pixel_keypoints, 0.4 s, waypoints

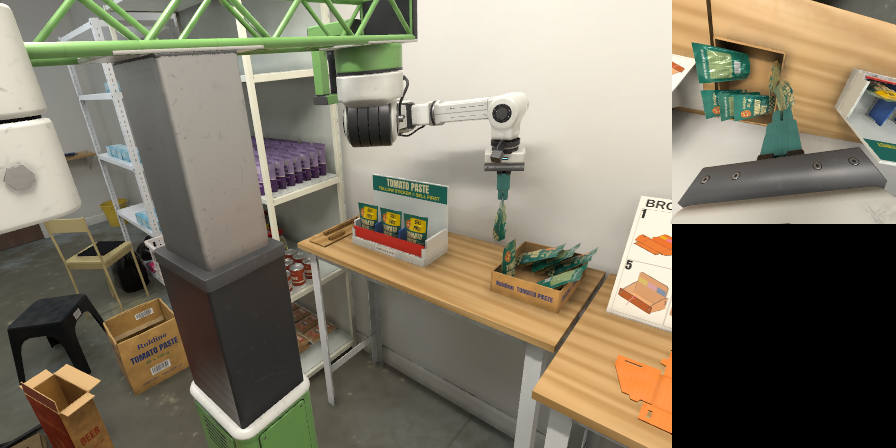R 456 -82 1046, 14 90 41, -91 -5 41, 2. Base. Camera 631, -9 -92 -38

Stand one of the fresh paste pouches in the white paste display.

R631390570637446576627450567 B500500500
